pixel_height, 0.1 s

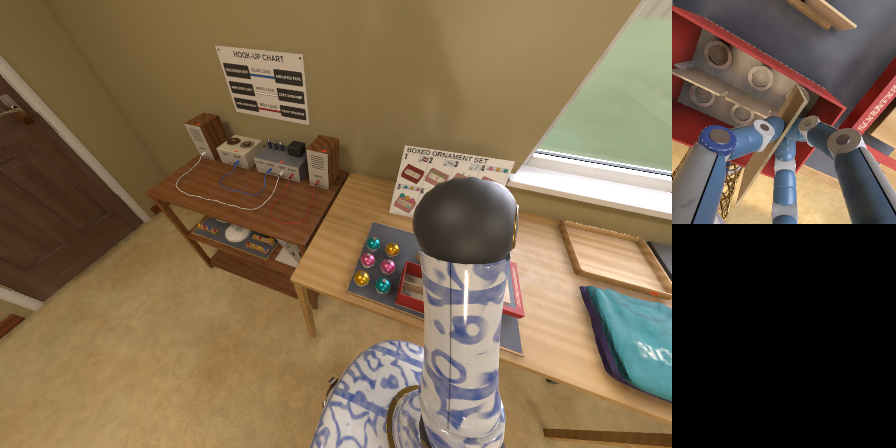R 353 623 334, 4 99 10, 94 0 -35, 0, tips 0 -8 146, 5 4 145, -5 4 145. Base. Camera 760, 0 75 66, 100 0 0

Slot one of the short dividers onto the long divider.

R449276127500500500533t500527482i471481472m530482472 B500500500
